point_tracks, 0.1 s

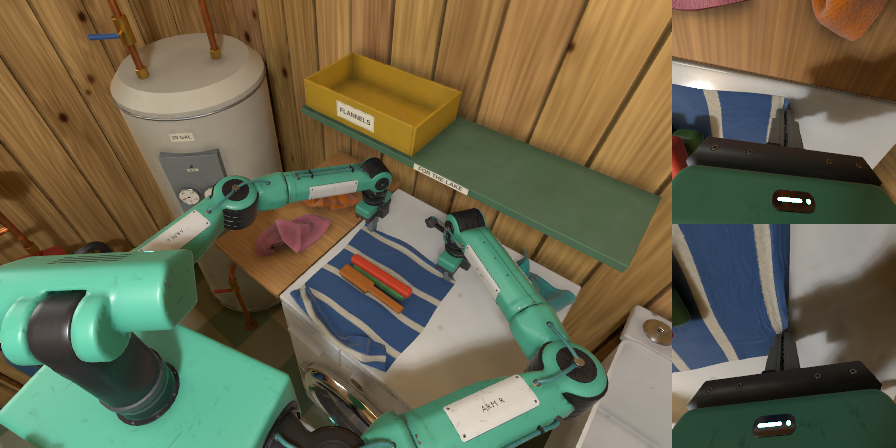R 307 140 1047, 3 66 75, 65 -59 48, 2. L 110 8 1170, 3 66 75, 65 -58 49, 2. Base. Camera 899, -3 -66 -75
0: (456.6, 247.5, 0.956)
1: (445.5, 276.9, 1.041)
2: (449.7, 271.6, 1.052)
10: (372.9, 197.5, 1.080)
11: (373.4, 223.4, 1.176)
12: (369.0, 227.6, 1.165)
base: (0.000, 0.000, 0.000)

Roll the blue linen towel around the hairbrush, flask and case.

0: (456.1, 248.5, 0.958)
1: (445.2, 277.6, 1.044)
2: (449.0, 272.9, 1.053)
10: (372.9, 197.5, 1.080)
11: (373.2, 223.6, 1.175)
12: (369.2, 227.4, 1.165)
